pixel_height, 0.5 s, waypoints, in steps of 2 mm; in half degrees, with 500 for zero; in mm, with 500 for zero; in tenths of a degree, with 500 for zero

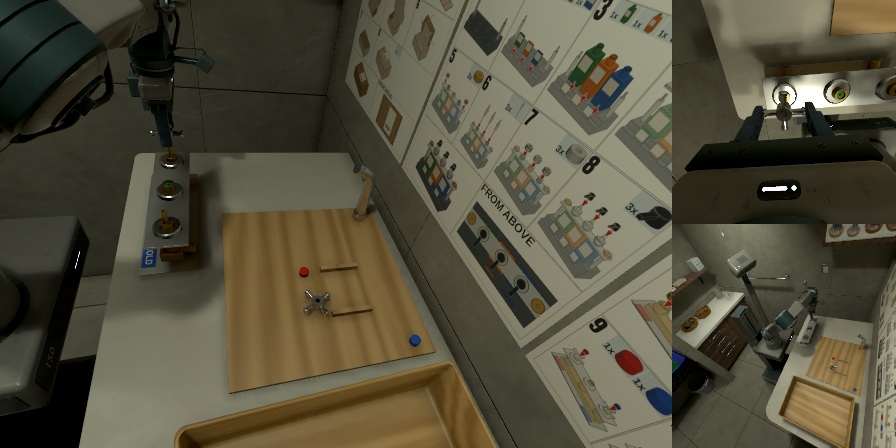R -271 402 603, 0 100 0, 29 0 -96, 59. Base. Camera 1432, 13 70 70, 98 -19 0

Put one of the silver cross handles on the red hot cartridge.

R167137507500499500495 B500500500
